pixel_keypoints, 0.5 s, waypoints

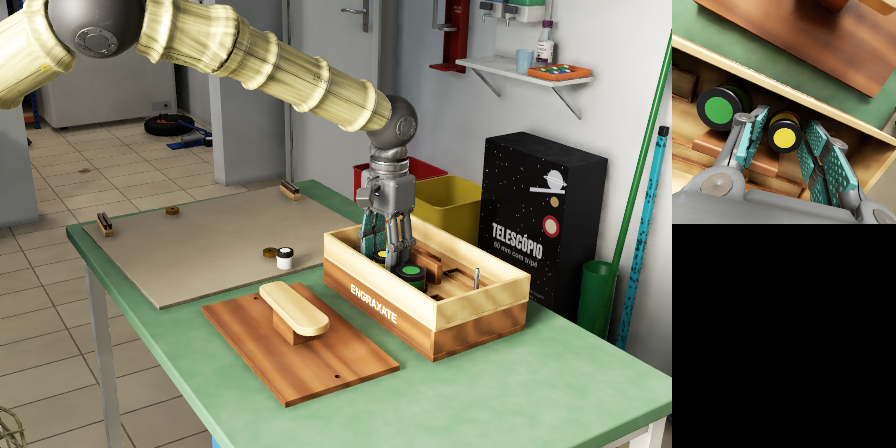R 84 53 1323, -1 93 37, -63 -29 72, 50. Camera 633, 0 -93 -37

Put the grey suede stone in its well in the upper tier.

R551409492563520492535503493
